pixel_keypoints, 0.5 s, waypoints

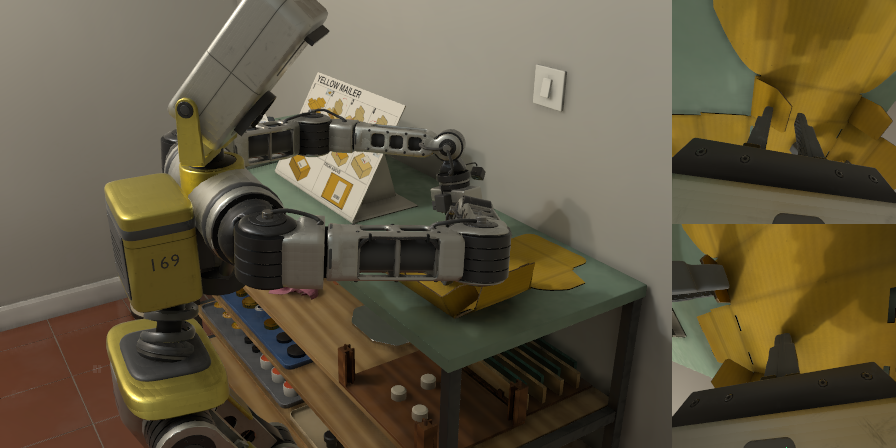R 223 109 1529, -11 60 79, 49 73 -48, 0. L 265 41 1603, 16 97 19, 50 9 -86, 32. Base. Camera 751, -3 -91 -41

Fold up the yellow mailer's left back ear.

R624534503607581502612592502 L613438505627523506613518506 B500500500
